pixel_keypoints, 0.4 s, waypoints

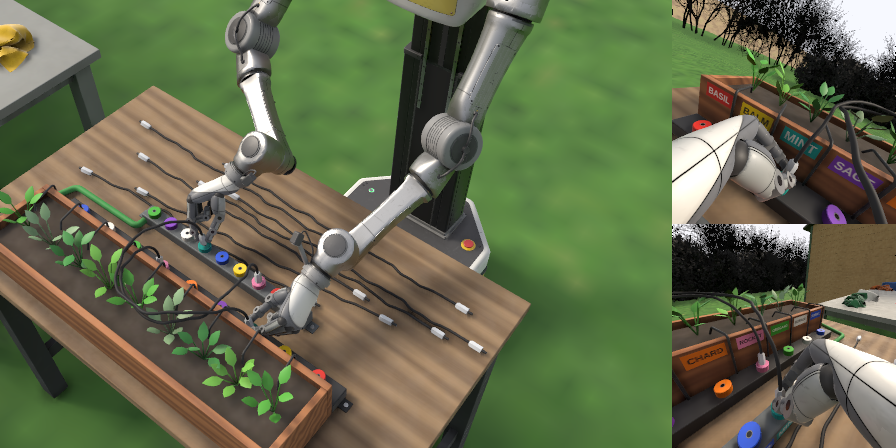R -296 26 1624, -12 95 29, -99 -14 4, 0, tips 17 40 134, 17 63 135, 7 49 68, -11 47 60. L -170 203 1487, -84 37 40, -4 -77 63, 0, tips 17 -40 134, 17 -63 135, 7 -49 68, -11 -46 60. Base. Camera 1340, 2 -64 -77

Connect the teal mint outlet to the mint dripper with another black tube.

R375447508371523509365521508t506531486i507468484m500500500r500500500 L464618500418639501416654499t507467485i506531484m500500500r500500500 B500500500
